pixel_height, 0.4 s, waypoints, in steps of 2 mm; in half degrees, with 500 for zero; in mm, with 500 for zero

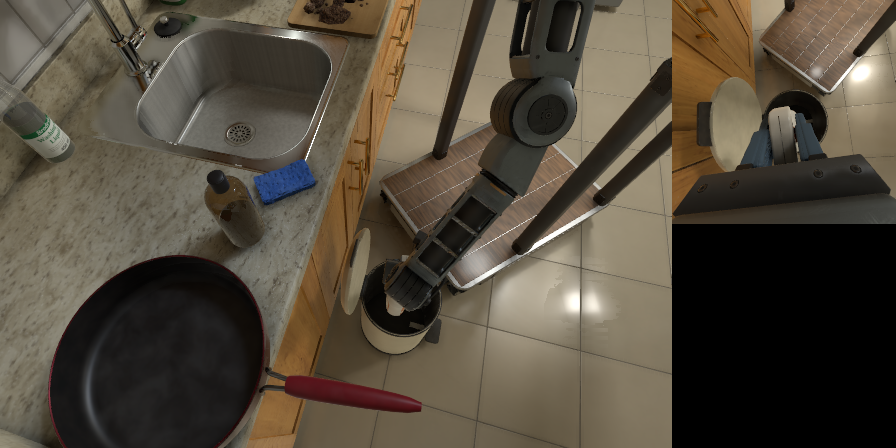R 120 901 341, 10 86 50, 98 0 -20, 32. Camera 1534, -5 89 46, 100 5 0

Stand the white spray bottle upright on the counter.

R396277332500483500469
